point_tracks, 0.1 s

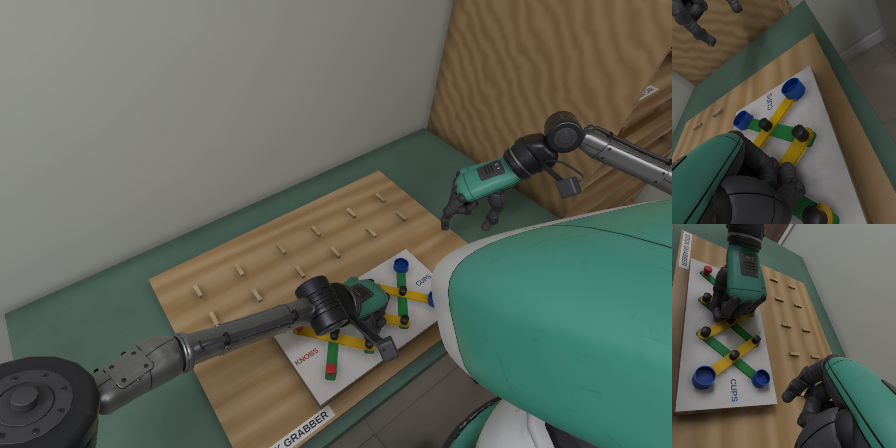R 241 1 763, -2 69 73, -100 -1 -2, 39, tips 15 9 124, 15 84 126, 7 43 74, -10 40 66, -21 39 60. L 57 186 750, -1 66 75, -64 57 -51, 0, tips 35 -65 102, 21 -42 63, 6 -39 63, -10 -37 58, -22 -37 55. Base. Camera 1502, 2 -68 -73
0: (483.4, 173.6, 0.675)
1: (480.9, 223.7, 0.763)
2: (449.1, 223.5, 0.762)
3: (0.015, 0.009, 0.124)
4: (0.015, 0.084, 0.126)
5: (0.007, 0.043, 0.074)
6: (-0.010, 0.040, 0.066)
7: (-0.021, 0.039, 0.060)
10: (371.1, 289.9, 0.660)
11: (362.7, 329.2, 0.745)
12: (369.3, 321.5, 0.755)
13: (0.035, -0.065, 0.102)
14: (0.021, -0.042, 0.063)
15: (0.006, -0.039, 0.063)
16: (-0.010, -0.037, 0.058)
17: (-0.022, -0.037, 0.055)
base: (0.000, 0.000, 0.000)

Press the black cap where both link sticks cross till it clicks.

0: (482.4, 172.9, 0.677)
1: (480.2, 223.1, 0.765)
2: (448.2, 222.9, 0.763)
7: (-0.022, 0.039, 0.059)
10: (370.3, 290.2, 0.663)
11: (361.5, 331.8, 0.744)
12: (368.1, 324.3, 0.755)
15: (0.006, -0.041, 0.066)
16: (-0.010, -0.038, 0.058)
17: (-0.022, -0.038, 0.055)
